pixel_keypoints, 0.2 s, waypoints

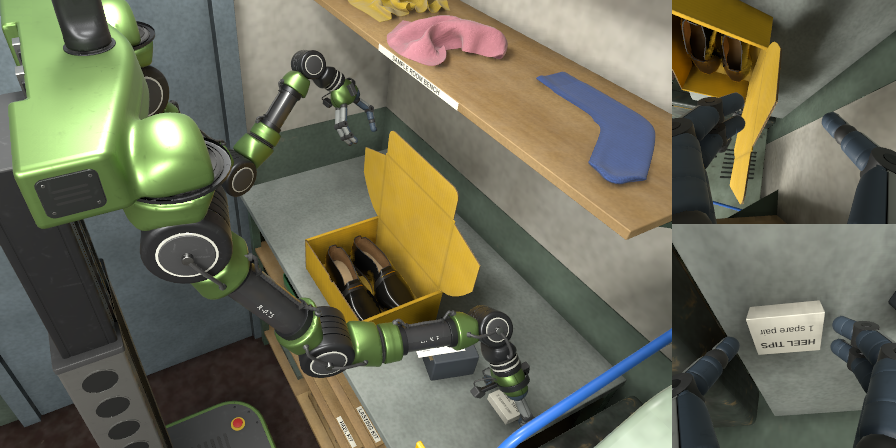R 385 396 1186, 21 66 72, -41 -61 68, 86, tips 0 -51 145, 12 52 147, -12 52 147. L 72 -252 1465, 43 88 22, 69 -47 55, 72, tips 0 45 145, 12 -44 147, -12 -44 146. Base. Camera 1975, 2 -74 -67

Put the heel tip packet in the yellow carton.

R670731510683793512656740506t500506500i500495500m500495500 L507303500537353501513373498t500501500i500500500m500500500 B500500500
